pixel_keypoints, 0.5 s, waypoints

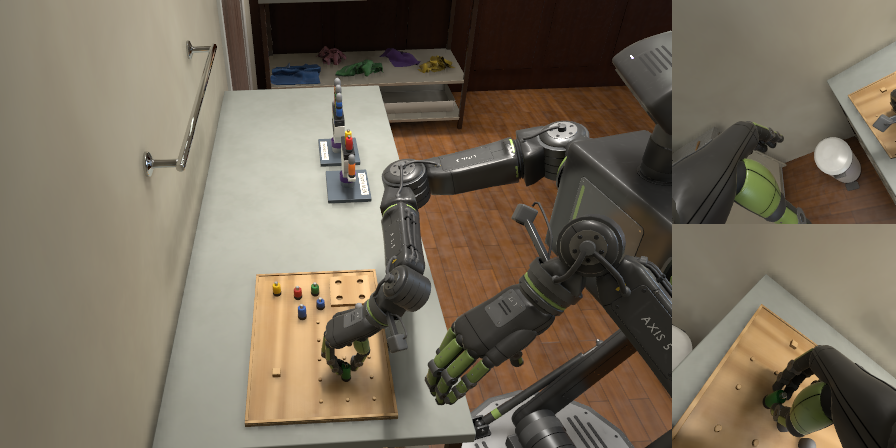R 18 270 1129, 1 78 62, -100 -2 4, 10, tips 14 32 124, 24 58 125, 6 56 124, -10 40 61, -21 39 55. L 179 187 760, 1 79 61, 96 -18 21, 96, tips 15 12 123, 21 -106 124, 4 -106 125, -13 -107 122, -28 -104 102. Base. Camera 949, -1 -79 -61

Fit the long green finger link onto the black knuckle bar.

R509604494514671495504670495t503514496i498491497m500495497r500501496l500501497 L651616500 B500500500
